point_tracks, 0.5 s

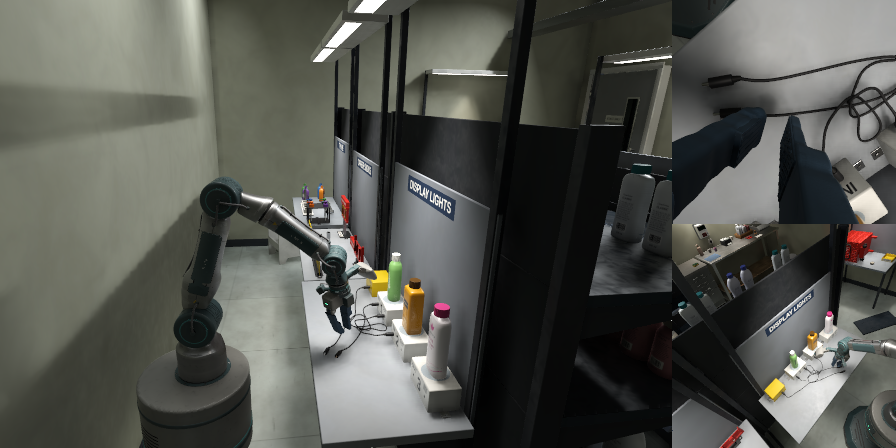R 31 334 1320, 14 90 42, 70 -39 60, 19. Base. Camera 776, 2 -96 -29
0: (339.5, 294.6, 1.270)
1: (340.5, 327.9, 1.308)
2: (348.6, 321.5, 1.331)
base: (0.000, 0.000, 0.000)

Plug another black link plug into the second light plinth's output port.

0: (312.8, 294.1, 1.261)
1: (318.2, 327.8, 1.297)
2: (329.7, 324.0, 1.299)
